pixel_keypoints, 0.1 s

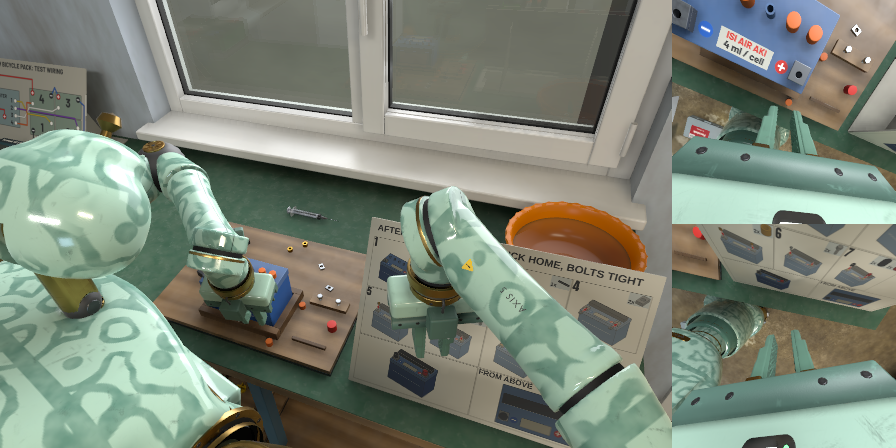R 127 162 629, 8 75 65, 100 -9 -2, 21. L -146 164 838, 11 60 79, 98 7 -18, 19. Base. Camera 772, -8 -75 -66

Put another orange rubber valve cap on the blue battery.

R598589501 L408613528436661524416657526 B500500500
